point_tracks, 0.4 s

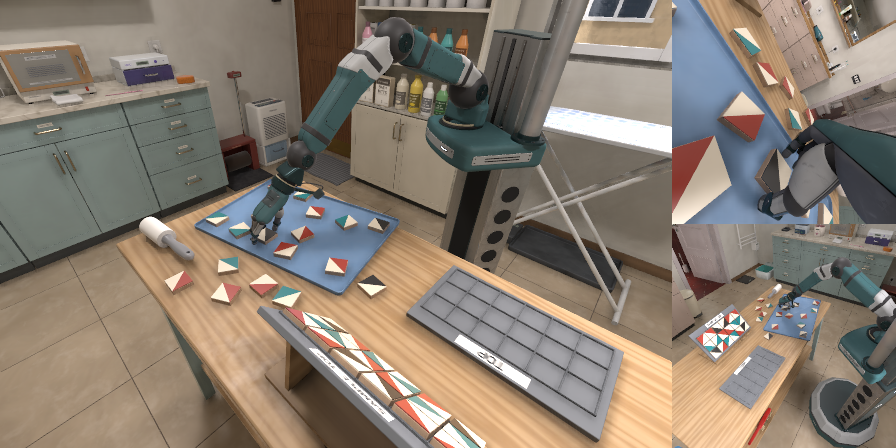R -195 27 889, -25 66 71, -60 47 -65, 39, tips 15 9 125, 15 84 125, 6 44 75. Base. Camera 554, -1 -82 -58
0: (268.5, 201.9, 0.804)
1: (271.9, 227.7, 0.908)
2: (255.8, 238.3, 0.870)
3: (0.015, 0.009, 0.125)
4: (0.015, 0.084, 0.125)
5: (0.006, 0.044, 0.075)
base: (0.000, 0.000, 0.000)

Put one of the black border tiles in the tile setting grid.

0: (268.6, 201.3, 0.803)
1: (267.9, 229.6, 0.898)
2: (259.5, 235.1, 0.878)
3: (0.018, 0.045, 0.117)
4: (0.018, 0.048, 0.118)
5: (0.006, 0.044, 0.069)
